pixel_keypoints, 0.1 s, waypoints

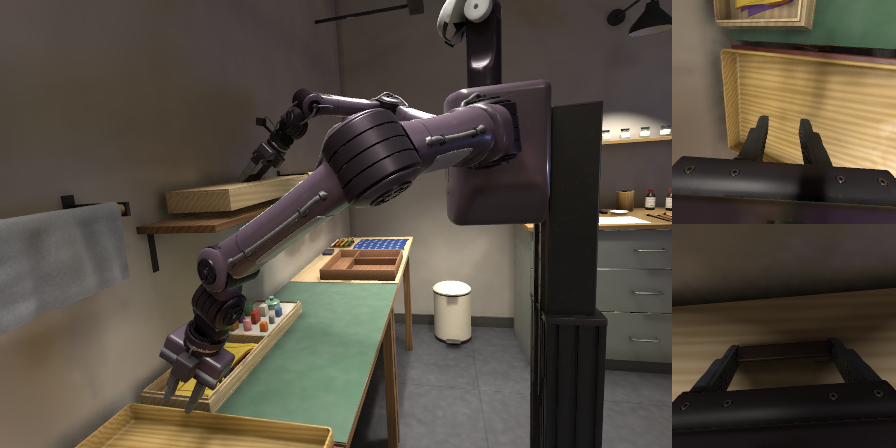R -262 -147 1176, -67 68 31, 26 -18 95, 100. L -273 307 673, -41 87 28, 87 46 -16, 34. Base. Camera 519, -7 -98 -17

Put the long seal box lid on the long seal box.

R438384499406428504423425496 L366679501
